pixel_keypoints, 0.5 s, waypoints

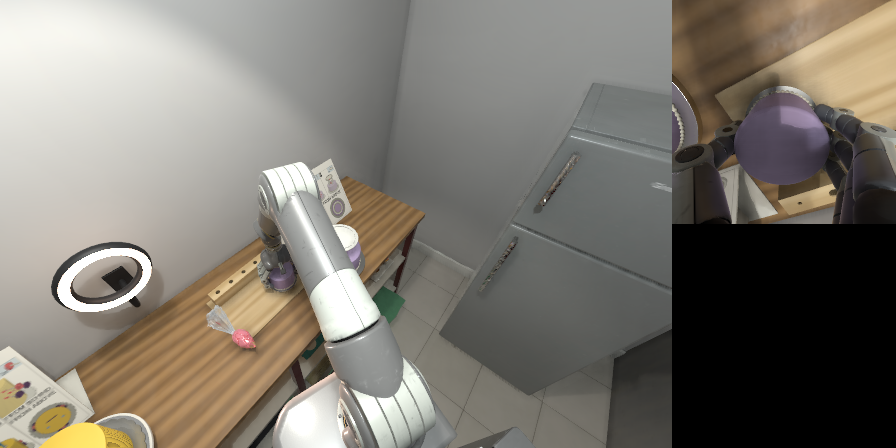R -222 207 1074, 0 71 70, -92 27 -27, 93, tips 0 -61 176, 30 48 178, 0 55 178, -30 48 178. Base. Camera 962, 0 -71 -70

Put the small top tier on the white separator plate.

R438529452455553454431565457t500511500i500497500m500487500r500496500 B500500500
